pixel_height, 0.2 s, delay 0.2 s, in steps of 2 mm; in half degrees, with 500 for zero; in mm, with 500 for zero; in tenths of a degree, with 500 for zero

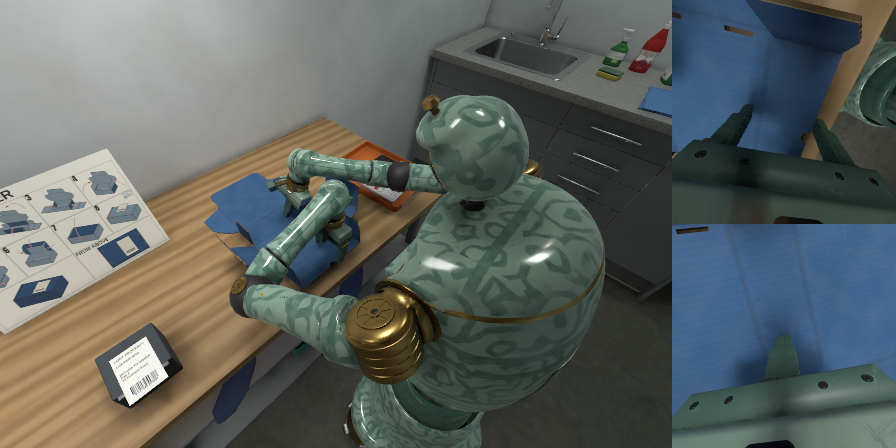R -155 734 710, -33 94 -5, -68 -20 71, 0. L -11 716 550, -4 100 2, 70 5 -71, 84. Base. Camera 1551, 1 74 67, 100 -1 0

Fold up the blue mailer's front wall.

R287215402498500498500 L327242428502499502497 B500500500
